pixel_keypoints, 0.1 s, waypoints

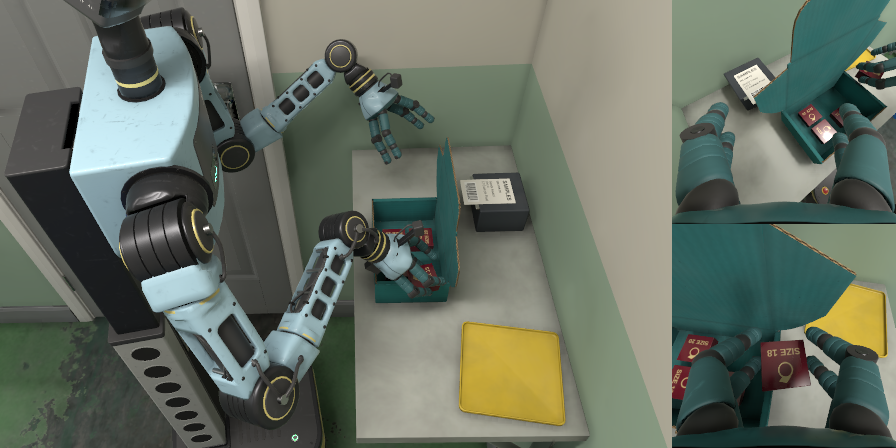R 180 95 1111, 76 37 54, 12 73 -68, 45, tips 19 -31 131, 19 31 131, -19 32 131, -19 -32 131. L 154 -185 1224, 65 74 18, -59 64 -49, 112, tips 19 66 131, 19 -66 131, -19 -66 131, -19 66 131. Base. Camera 1051, -5 -63 -77

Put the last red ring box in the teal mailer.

R549489547590514535594546538t500501500i500500500m500490498r500509499 L535305499554397500586344499t500500500i500500500r500500500 B500500500
